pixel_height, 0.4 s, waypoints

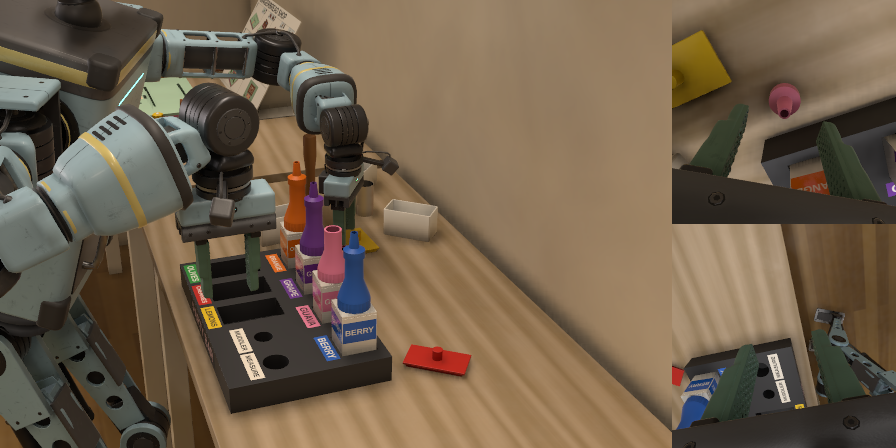R -132 537 963, 0 100 0, -95 0 -32, 45. L 12 744 1531, 1 100 1, -27 1 -96, 57. Base. Camera 829, 0 43 90, 100 1 0

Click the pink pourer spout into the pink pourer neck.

R229281292 L343253037
